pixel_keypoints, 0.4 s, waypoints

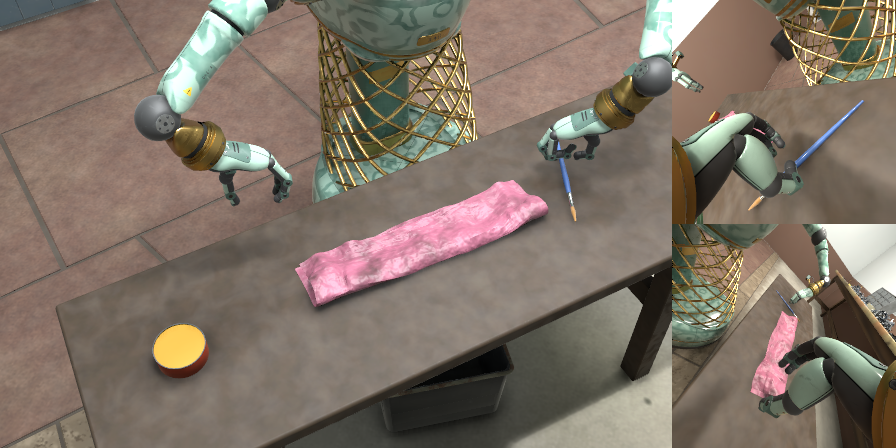R -112 -41 1129, 7 66 75, 98 -18 6, 46, tips 13 10 105, 18 68 105, 3 68 105. L 370 -102 1298, 8 65 75, 100 -3 -8, 12, tips 14 -22 90, 14 -57 92, 5 -36 63. Camera 1432, -7 -65 -76

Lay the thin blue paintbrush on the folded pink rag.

R406361500399462500442450500t500500500i500500500m500500500 L735343520733424519716425519t500500500i500500500m500500500
